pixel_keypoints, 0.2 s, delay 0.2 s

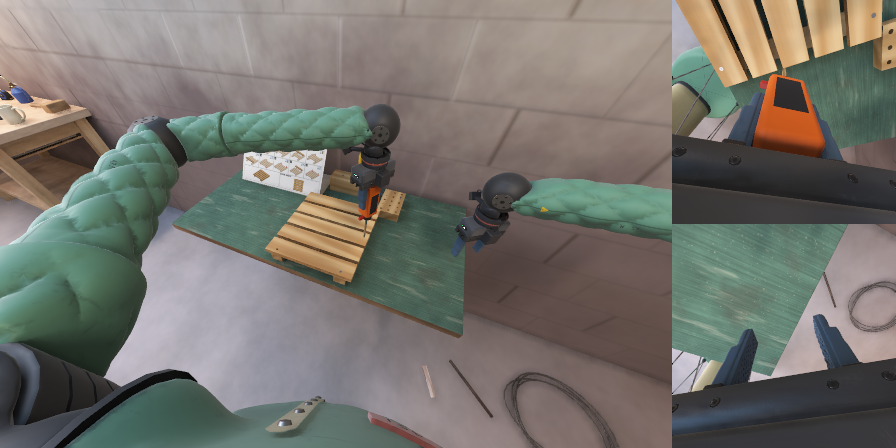R 379 74 650, 0 70 72, 98 -15 15, 61. L 94 -64 632, 0 70 71, 81 -42 41, 42. Base. Head 11 45. Camera 647, 0 -70 -72

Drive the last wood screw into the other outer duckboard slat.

R648494499 L555382598554433581543442591 B500500500 E500500
